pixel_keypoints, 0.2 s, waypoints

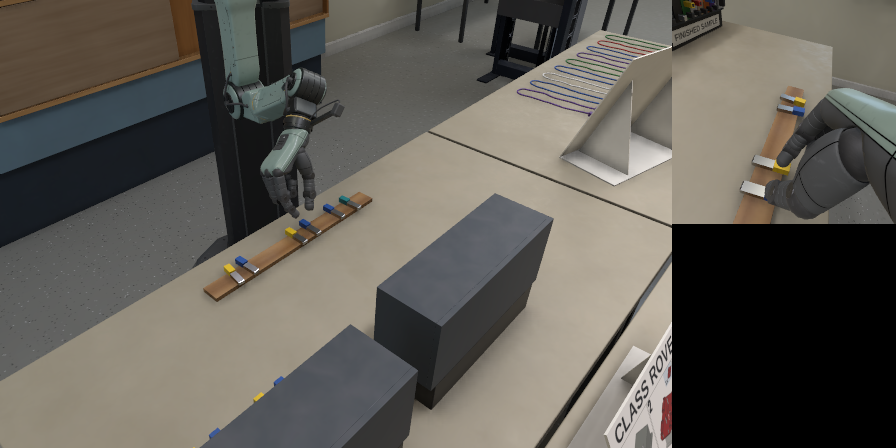R -75 -37 1189, 29 91 29, -73 41 -55, 8, tips 20 37 149, 21 76 150, 8 52 90, -14 48 79. Base. Camera 754, 0 -80 -60

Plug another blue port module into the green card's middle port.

R441391518461466518454472521t500500500i500500500m500500499r500500500 B500500500
